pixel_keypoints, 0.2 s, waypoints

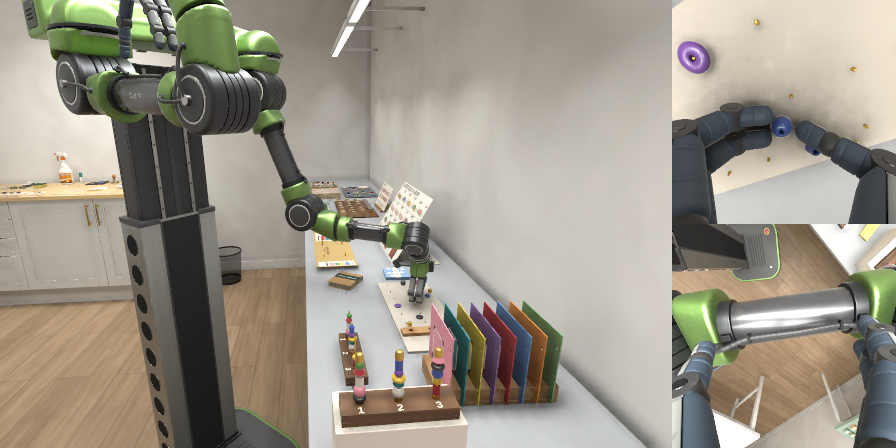R -340 -315 677, 1 96 27, 79 16 -59, 126, tips 0 -75 146, 12 74 147, -12 74 147. L 262 239 1214, 1 96 27, 43 -25 87, 18, tips 0 18 130, 12 -17 130, -12 -17 130. Base. Camera 1437, -1 -96 -27

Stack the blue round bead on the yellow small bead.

R298129500 L583558500582608497579613503t500495500i500505500m500505500 B500500500
